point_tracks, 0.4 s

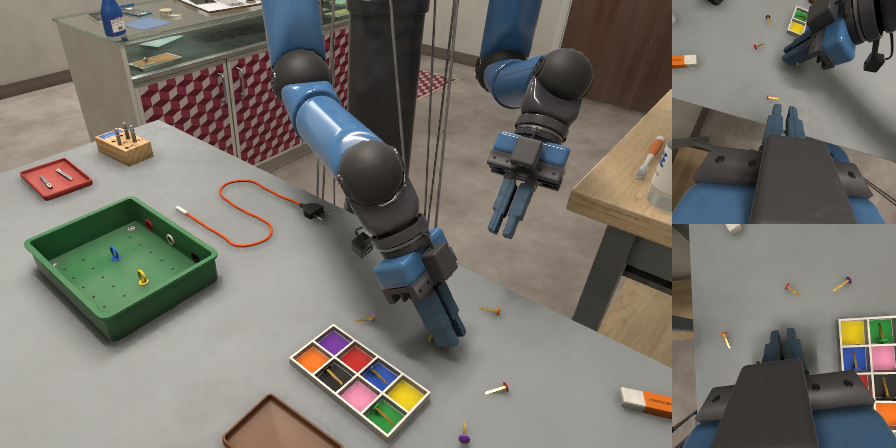R 141 135 638, 45 87 18, -60 45 -66, 10. L 227 3 696, -38 92 -3, -83 -32 45, 9. Camera 503, 1 -82 -57
0: (406.9, 247.6, 0.616)
1: (453.2, 323.7, 0.648)
2: (442.1, 337.8, 0.628)
10: (533.9, 144.6, 0.700)
11: (491.2, 222.0, 0.703)
12: (512.2, 229.0, 0.690)

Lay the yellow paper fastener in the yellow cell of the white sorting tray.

0: (406.1, 256.2, 0.623)
1: (451.9, 331.1, 0.654)
2: (440.9, 345.3, 0.635)
10: (533.8, 144.6, 0.700)
11: (491.1, 222.0, 0.703)
12: (512.3, 229.1, 0.690)
